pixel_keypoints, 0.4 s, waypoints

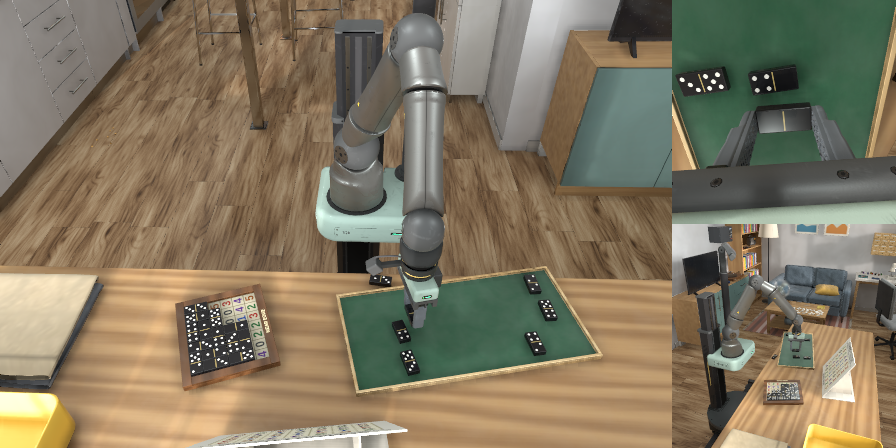R 159 178 1071, 3 75 66, -19 -64 74, 50. Base. Camera 912, -3 -75 -66

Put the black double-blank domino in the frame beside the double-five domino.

R503562509507640513500606506 B500500500
